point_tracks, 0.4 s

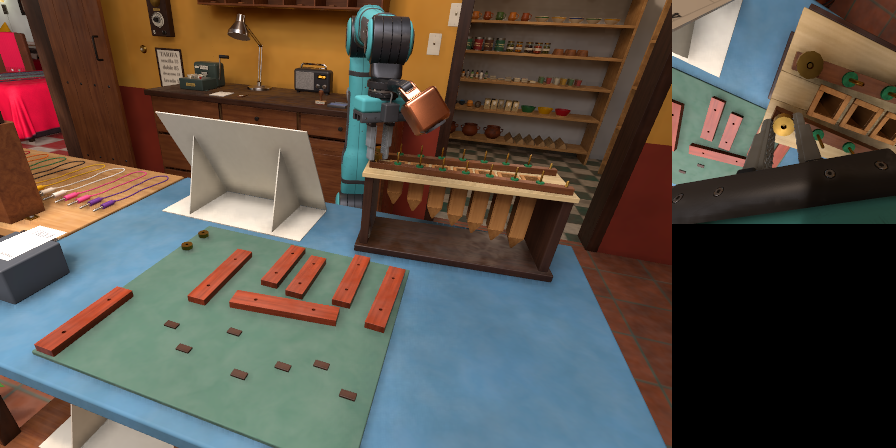R 92 -156 811, -4 88 47, 93 -13 33, 23. Base. Camera 1248, 4 -88 -47
0: (382.1, 95.9, 0.754)
1: (367.8, 153.2, 0.803)
2: (385.3, 151.8, 0.818)
base: (0.000, 0.000, 0.000)

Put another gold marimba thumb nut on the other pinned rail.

0: (381.9, 96.4, 0.755)
1: (369.2, 151.1, 0.822)
2: (383.2, 154.9, 0.801)
